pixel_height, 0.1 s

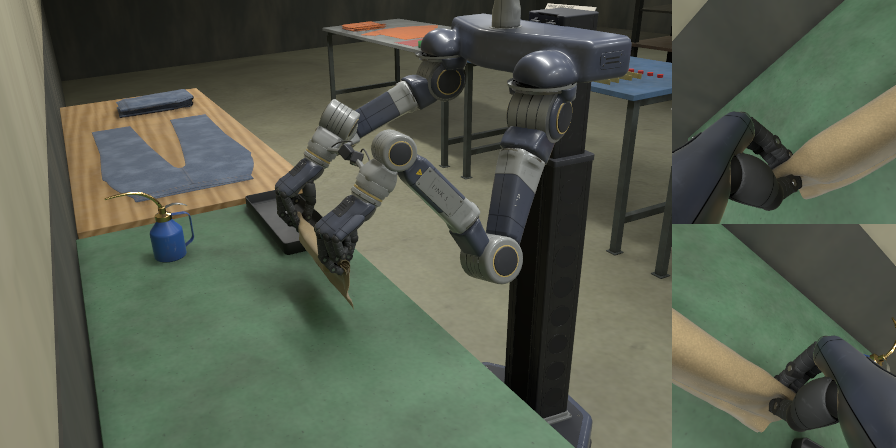R -115 546 1237, -1 100 0, -92 -1 -38, 0, tips 15 35 125, 25 50 126, 4 49 124, -10 43 56, -22 42 51. L -31 547 1039, 0 100 0, 92 1 39, 1, tips 18 -33 125, 22 -50 125, 6 -48 125, -10 -43 56, -22 -41 51. Base. Camera 676, -3 41 91, 100 6 0

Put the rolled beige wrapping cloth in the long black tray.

R291211137500500499500t503533485i493484492m500488493r500500500l500500500 L328249137500500500499t500468486i497514493m498514491r500500500l501501501 B500500500
